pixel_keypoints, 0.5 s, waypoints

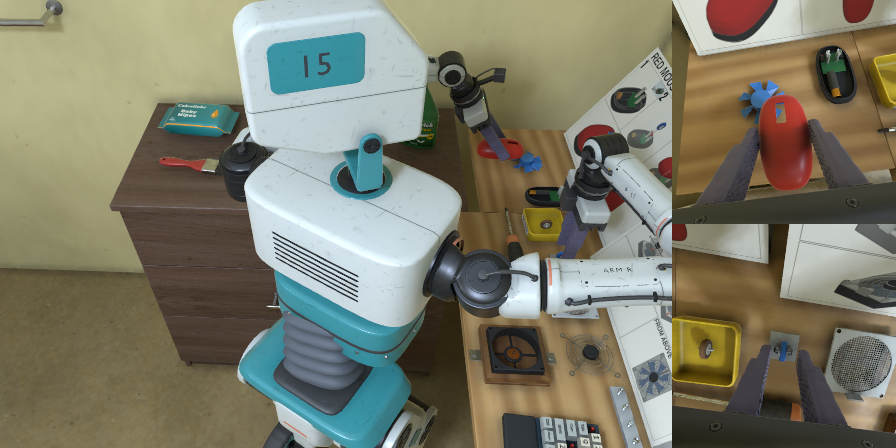R 488 50 1209, 2 69 72, -4 72 -69, 32. L 404 -191 1397, 59 57 57, -5 73 -68, 59. Base. Camera 969, -2 -69 -72

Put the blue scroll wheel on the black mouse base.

R742480508725534499727545517 L641332500665396503661369498
